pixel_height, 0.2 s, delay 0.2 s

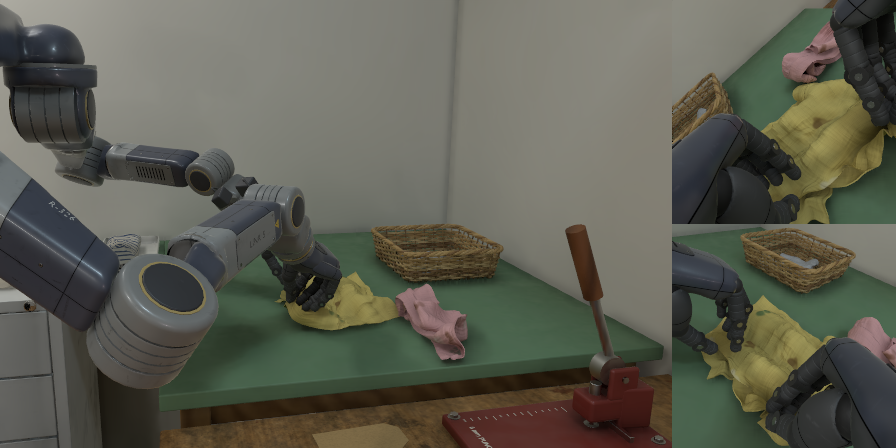R -57 332 980, -27 88 38, 76 -4 65, 0, tips 16 38 125, 22 50 125, 5 48 126, -13 47 122, -27 49 109. L -74 338 1093, 16 99 -5, -99 16 -5, 13, tips 12 -33 122, 24 -59 128, 2 -64 127, -13 -64 123, -29 -66 110. Base. Camera 385, 0 21 98, 100 -2 0

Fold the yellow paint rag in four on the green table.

R296293053500500500501t505540478i496478489m499487493r500501500l499500500 L291277048503520478524t501513501i499486499m500491500r500492499l501492499 B500500500
